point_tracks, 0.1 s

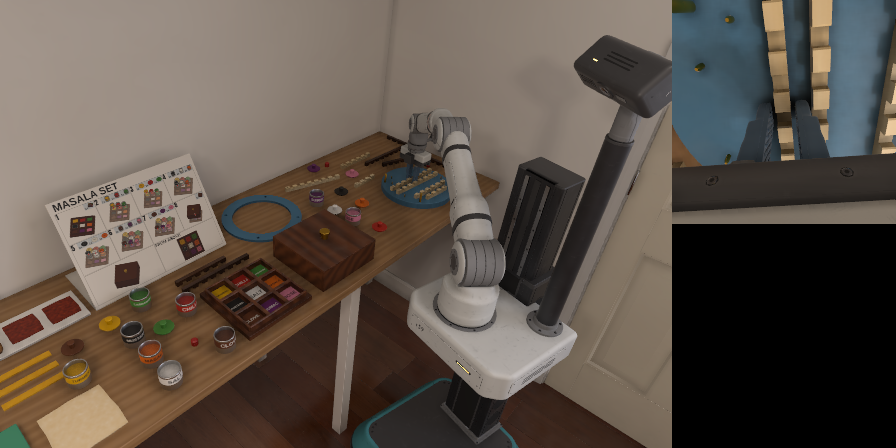R 289 -175 1928, -5 81 58, 67 46 -58, 19. Base. Camera 1859, 5 -81 -58
0: (415.3, 148.8, 1.858)
1: (406.9, 174.9, 1.939)
2: (414.8, 179.1, 1.916)
base: (0.000, 0.000, 0.000)

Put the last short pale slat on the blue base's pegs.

0: (415.5, 146.2, 1.851)
1: (407.1, 172.6, 1.933)
2: (415.0, 176.8, 1.910)
